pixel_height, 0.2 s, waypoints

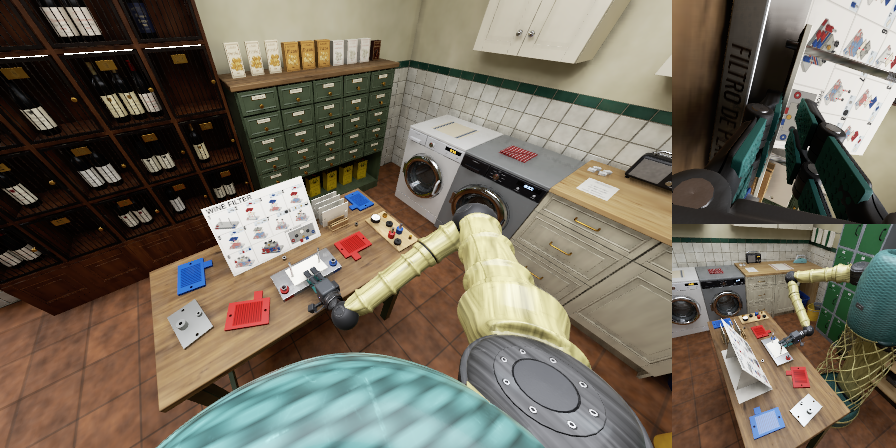R -97 763 488, -54 25 80, -14 -97 21, 16. Base. Camera 817, 0 70 71, 100 0 0

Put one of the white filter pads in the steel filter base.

R311275055500500500502 B500500500
